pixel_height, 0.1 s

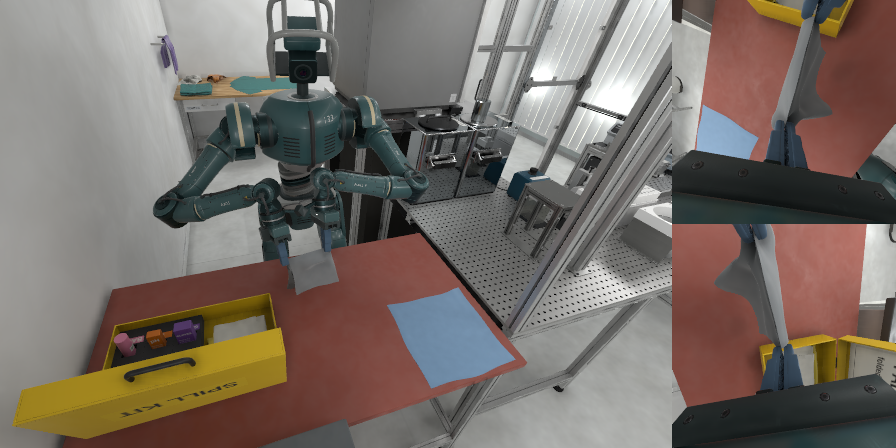R -127 636 661, 20 94 -29, 42 -34 -84, 3. L -6 633 721, 9 94 -34, -42 35 84, 2. Base. Camera 843, 2 60 80, 100 -4 0

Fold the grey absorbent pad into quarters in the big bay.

R283260207500500500503 L326246210500500500502 B499475487
